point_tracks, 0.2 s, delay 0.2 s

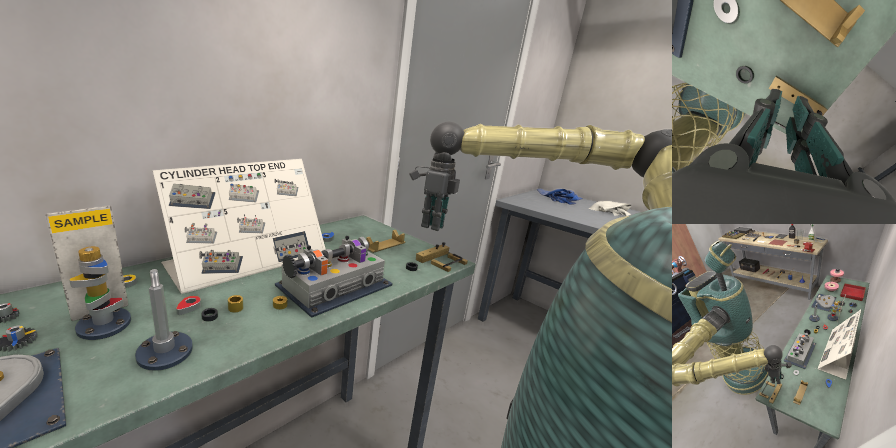R 275 -7 1017, -7 93 35, 60 -24 76, 19. Base. Camera 456, 5 -94 -35
0: (439.2, 179.1, 0.975)
1: (429.4, 222.2, 1.002)
2: (434.7, 218.9, 1.032)
base: (0.000, 0.000, 0.000)

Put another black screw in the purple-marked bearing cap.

0: (449.2, 194.0, 1.012)
1: (438.2, 234.5, 1.043)
2: (446.2, 232.0, 1.066)
